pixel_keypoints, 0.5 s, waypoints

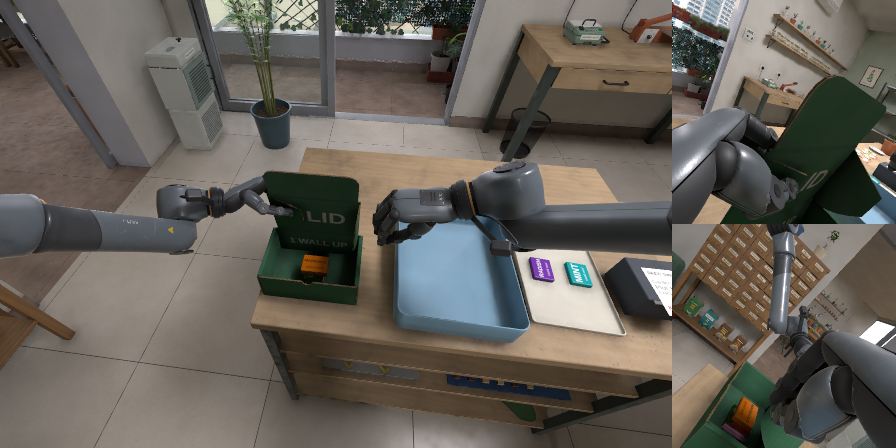R 92 26 574, -41 52 75, -90 -34 -26, 0, tips 16 40 122, 24 51 124, 6 50 124, -13 52 121. L -101 -33 669, 87 49 11, -40 80 -44, 5, tips 17 -40 122, 25 -63 125, 6 -60 121, -14 -60 121. Base. Head 0 49. Camera 1437, 0 -66 -75

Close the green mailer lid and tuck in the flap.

R562427448532500452523494453t501502500i500499500m500500500r500500500 L397461474448504501452491489t500478490i498521492m500506497r500500500 B500500500
